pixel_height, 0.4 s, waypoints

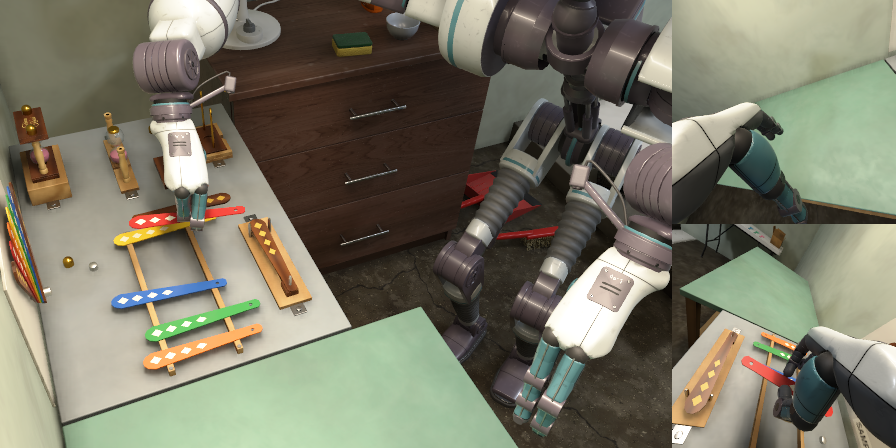R -201 807 864, -2 100 1, 19 1 -98, 7, tips 24 38 133, 26 76 135, 9 55 79. L 291 670 472, 0 100 0, 60 0 80, 119, tips 22 14 152, 30 -130 154, 6 -130 154. Base. Camera 920, 3 68 73, 100 -5 0

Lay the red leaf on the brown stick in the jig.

R217212126500552501493t501505498i500496498m500500500 L556372250 B500500500
